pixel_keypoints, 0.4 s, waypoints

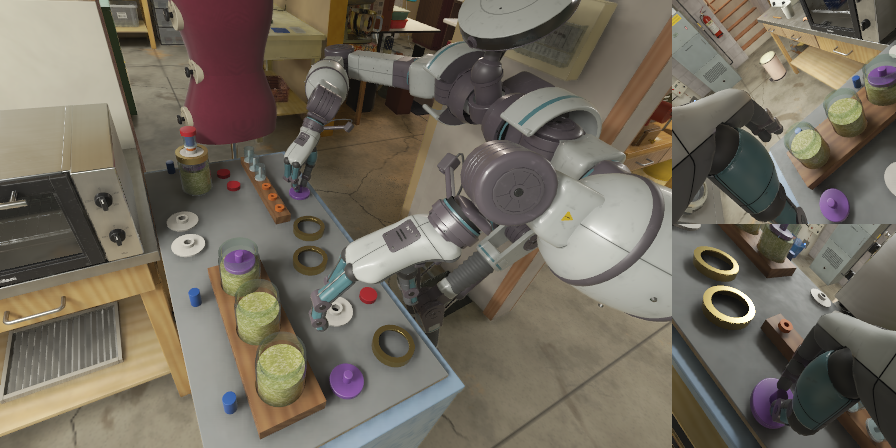R -113 -122 1090, -11 76 64, -61 46 -65, 3, tips 22 39 153, 24 73 154, 9 54 88. L 46 117 518, -11 76 64, 96 -9 27, 119, tips 22 14 152, 30 -130 154, 6 -130 154. Camera 673, 11 -76 -64

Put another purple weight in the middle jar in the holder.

R465371473464425472461427478t501509498i501491497m500500494 L546529500
